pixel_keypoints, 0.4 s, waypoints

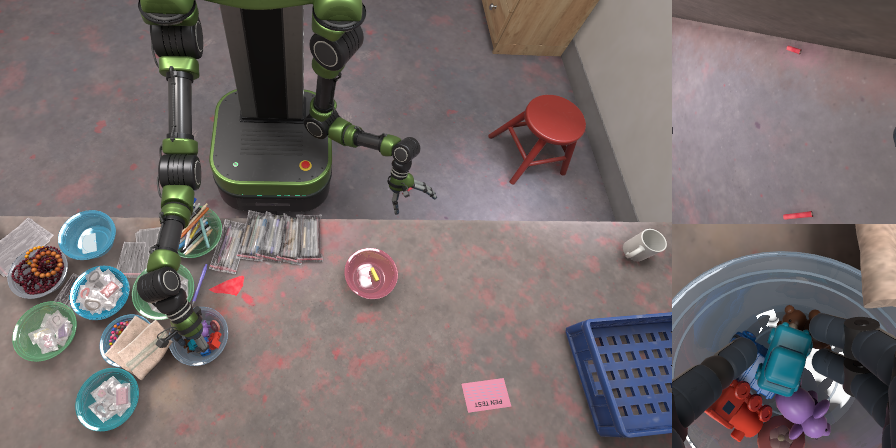R -395 328 1172, -13 66 74, -83 -48 28, 31, tips 0 -25 146, 12 23 147, -12 24 147. L 290 -78 1580, 52 61 59, -85 41 33, 126, tips 0 75 145, 12 -74 147, -12 -74 147. Camera 1672, 7 -43 -90

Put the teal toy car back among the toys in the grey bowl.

R352620487367667479348656478t500496500i500504500m500504500
